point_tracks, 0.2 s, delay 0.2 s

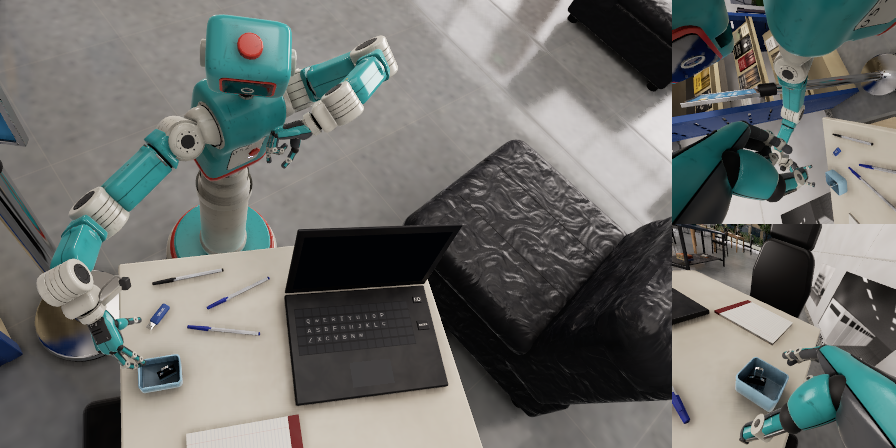R -347 207 838, 37 34 86, 22 87 -44, 63, tips 10 -8 81, 16 69 82, 4 70 83, -6 27 43, -14 26 39. L -111 -119 899, -34 88 34, 94 32 11, 10, tips 10 -17 82, 10 -45 83, 4 -29 49, -6 -26 43, -14 -26 39. Camera 994, 21 -48 -85
0: (80.5, 330.3, 0.734)
1: (136.5, 317.9, 0.856)
2: (138.4, 364.3, 0.819)
3: (0.010, -0.008, 0.081)
4: (0.016, 0.069, 0.082)
5: (0.004, 0.070, 0.083)
6: (-0.006, 0.027, 0.043)
7: (-0.014, 0.026, 0.039)
10: (296.1, 98.8, 0.859)
11: (283.9, 162.8, 0.901)
12: (268.7, 157.5, 0.898)
13: (0.010, -0.017, 0.082)
14: (0.010, -0.045, 0.083)
15: (0.004, -0.029, 0.049)
16: (-0.006, -0.026, 0.043)
17: (-0.014, -0.026, 0.039)

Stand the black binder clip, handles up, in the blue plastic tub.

done
